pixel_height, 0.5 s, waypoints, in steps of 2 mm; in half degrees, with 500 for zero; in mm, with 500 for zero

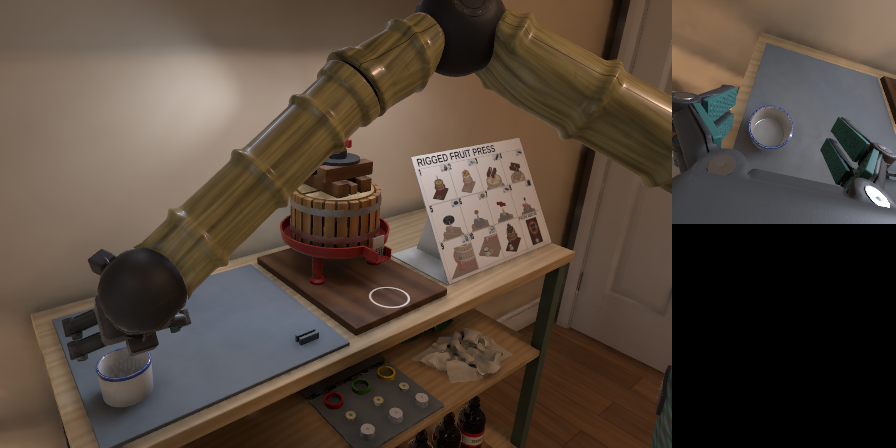R -288 406 588, -42 65 64, 83 -1 55, 111. Camera 1274, 1 37 93, 100 -3 0

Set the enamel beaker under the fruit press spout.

R121333430500499501500
